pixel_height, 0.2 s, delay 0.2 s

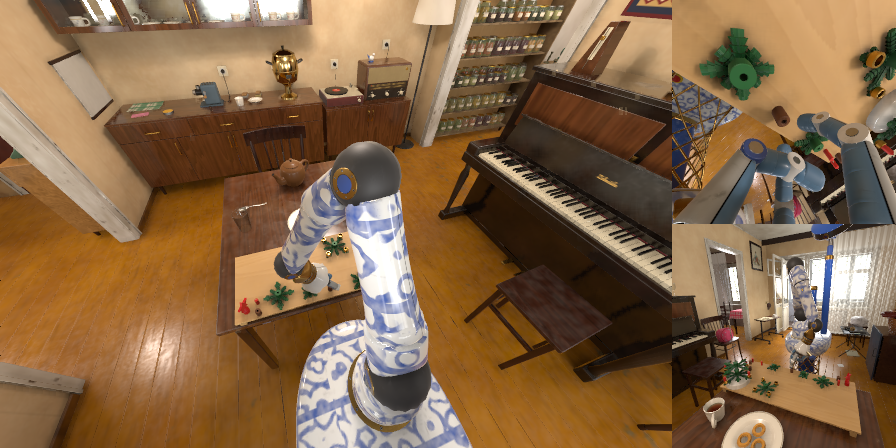R -29 695 368, 34 90 26, 73 -43 54, 36, tips 0 28 102, 22 12 146, -22 12 147. Base. Head -18 47. Camera 778, 0 73 68, 100 0 0

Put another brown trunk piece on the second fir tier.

R327287055499499500501t500500499i500500500m500500500 B500500500
